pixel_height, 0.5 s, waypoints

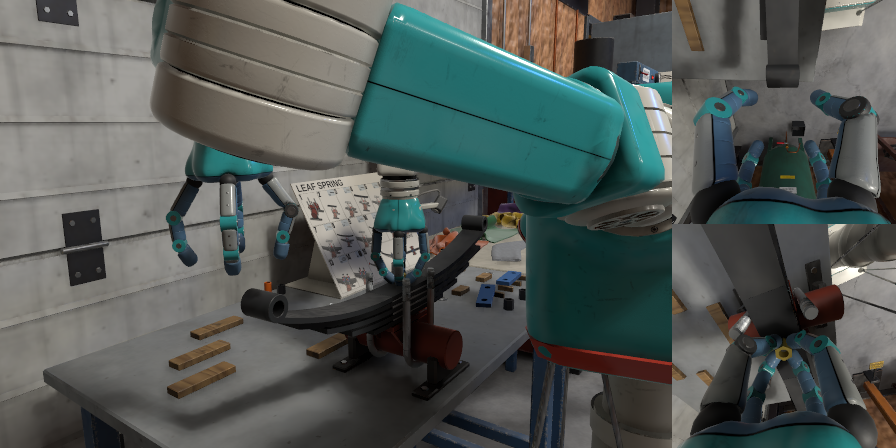R 96 225 788, 0 100 0, -19 0 -98, 12, tips 0 -13 123, 13 0 123, 0 12 123, -13 0 124. L -107 117 518, 1 100 0, 99 -1 13, 77, tips 0 45 123, 45 0 123, 0 -45 123, -45 0 123. Base. Camera 381, 0 17 98, 100 3 0

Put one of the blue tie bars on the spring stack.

R399275157500434500509t500495500i505500500m500505500r495500500 L235251264500500500499t500500500i500500500m500500500r500500500
